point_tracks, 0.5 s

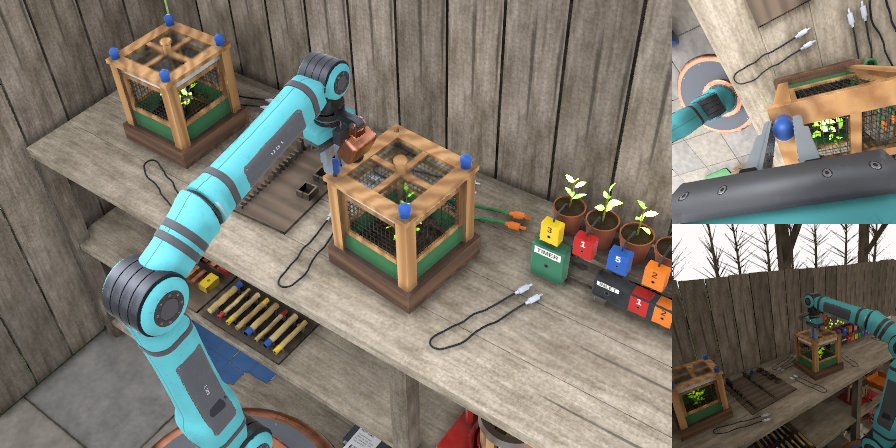R -4 -129 1813, 9 72 69, 71 -53 47, 24. Base. Camera 2298, -9 -72 -69
0: (328.0, 117.9, 1.730)
1: (325.7, 168.2, 1.802)
2: (340.4, 158.0, 1.823)
base: (0.000, 0.000, 0.000)

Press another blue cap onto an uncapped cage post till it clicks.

0: (329.2, 127.0, 1.745)
1: (329.4, 174.8, 1.821)
2: (339.0, 168.0, 1.834)
